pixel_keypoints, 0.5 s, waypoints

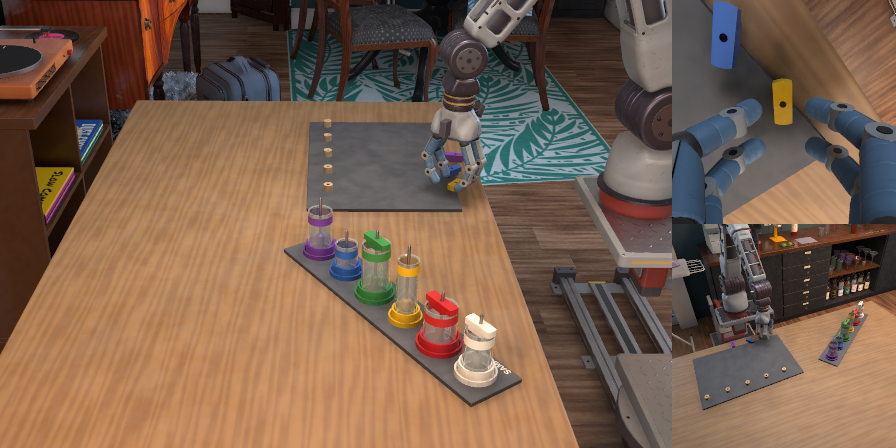R 229 -91 1688, -2 88 48, 79 31 -54, 33, tips 18 -25 146, 18 25 147, -18 26 146, -18 -25 147. Base. Camera 772, 1 -88 -48

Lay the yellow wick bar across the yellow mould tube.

R619354504606434501622442506t500510500i500491500m500493500r500509500 B500500500
